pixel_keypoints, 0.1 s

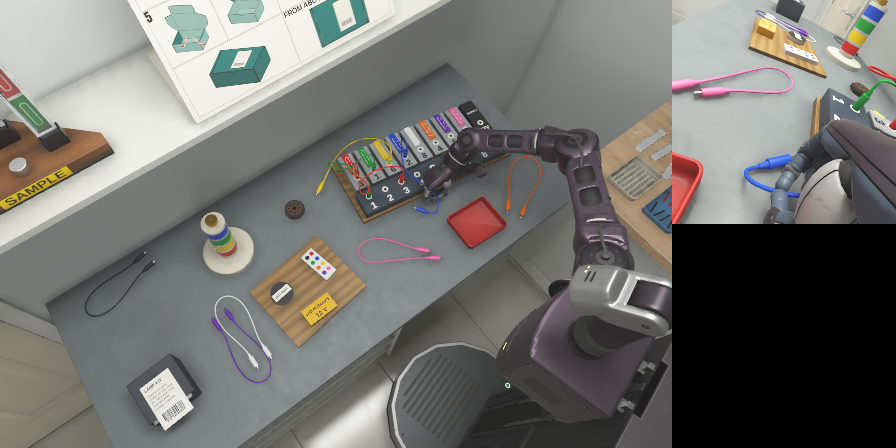R 281 -70 1387, 9 63 77, -95 29 -12, 0, tips 15 31 91, 16 42 92, 6 38 53, -9 36 47, -18 35 43. Base. Camera 1261, -2 -42 -91

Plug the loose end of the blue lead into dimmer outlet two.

R601417502601460501594463501t500500498i500503498m500499503r500499503l500499502 B500500500
